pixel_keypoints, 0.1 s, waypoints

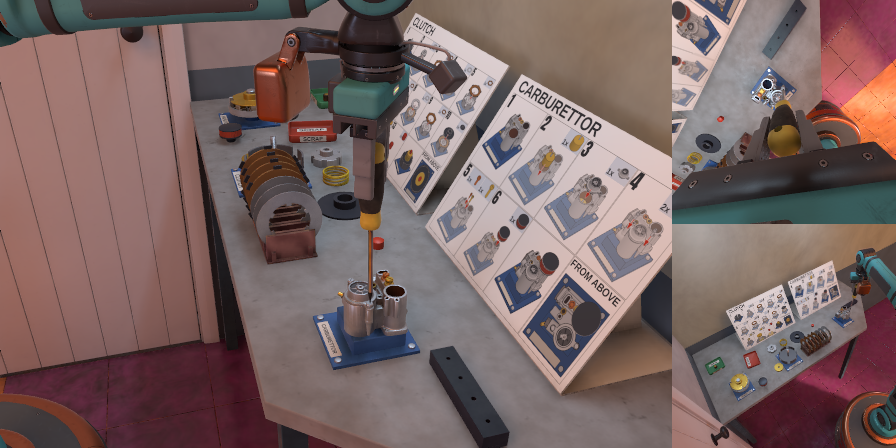R 39 -49 726, 0 86 50, -37 47 -80, 33. Camera 581, 0 -87 -50

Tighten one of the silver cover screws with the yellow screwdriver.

R536281504539425498528450508
